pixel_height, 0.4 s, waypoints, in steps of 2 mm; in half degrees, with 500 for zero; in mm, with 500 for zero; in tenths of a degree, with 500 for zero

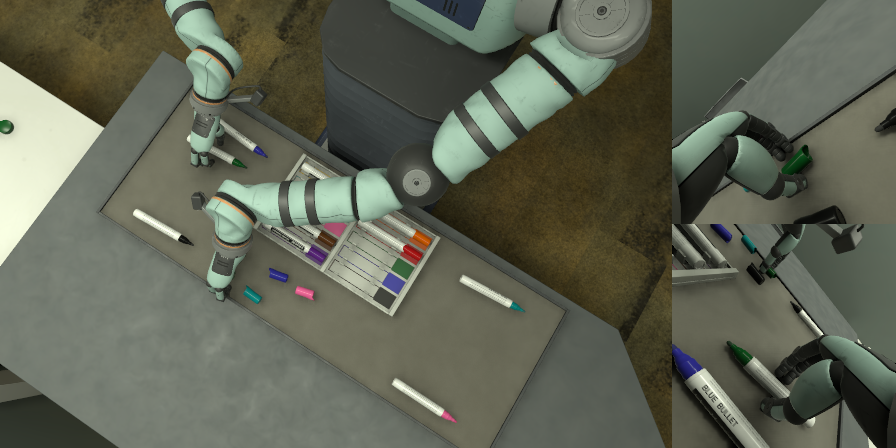R -233 1053 347, 0 100 0, -47 0 -88, 28, tips 13 19 104, 18 59 105, 3 60 105. L -200 1053 109, 0 100 0, 32 0 95, 28, tips 12 -19 105, 18 -60 106, 3 -59 105. Base. Camera 1893, 0 98 19, 100 0 0

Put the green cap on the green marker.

R214150419500499500488t500507500i500493500m500493500 L226275420501501499483t500492500i500510500m500510500 B500500500
